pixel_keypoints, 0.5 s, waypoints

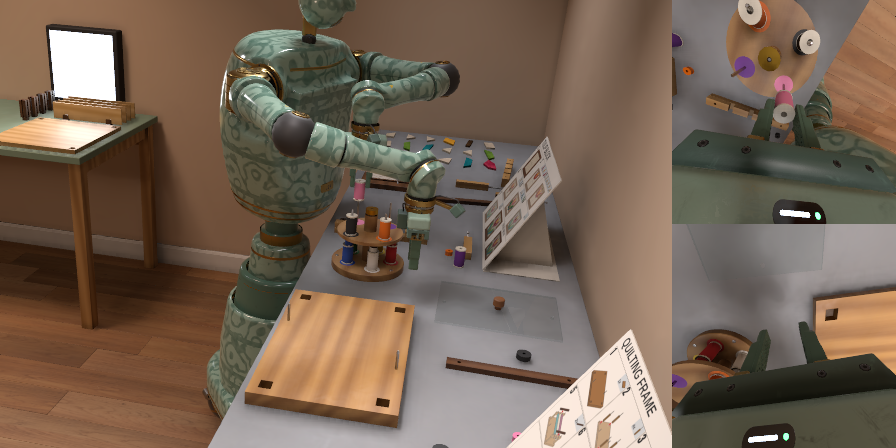R 174 80 1600, -7 93 37, -7 37 -93, 41. L 61 -105 1781, -7 92 38, -100 -7 -2, 27. Base. Camera 778, 6 -92 -38

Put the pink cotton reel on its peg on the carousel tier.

R581477500 L524393510513460509528461509 B500500499
